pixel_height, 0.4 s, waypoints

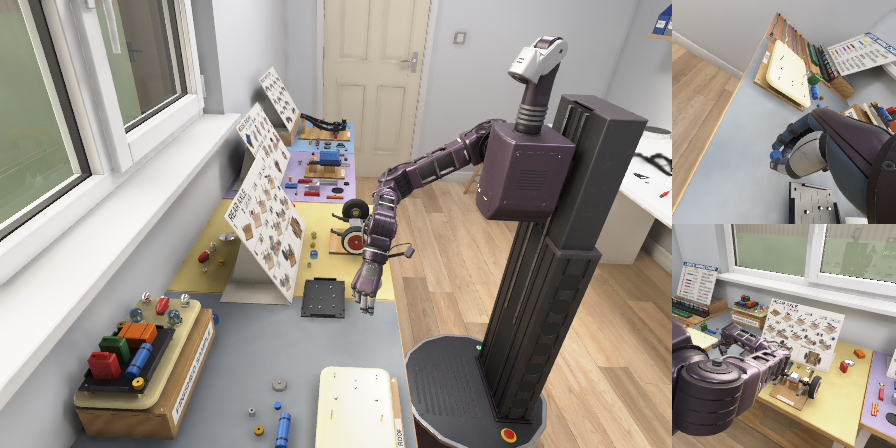R 104 678 753, 0 100 0, -37 0 -93, 6, tips 12 28 105, 20 48 106, 5 44 105, -8 35 49, -18 35 44. Base. Camera 734, 2 50 86, 100 -3 0

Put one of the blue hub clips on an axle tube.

R338263097480548493494t501510497i498494497m500496499r499501499l500499501 B500500500
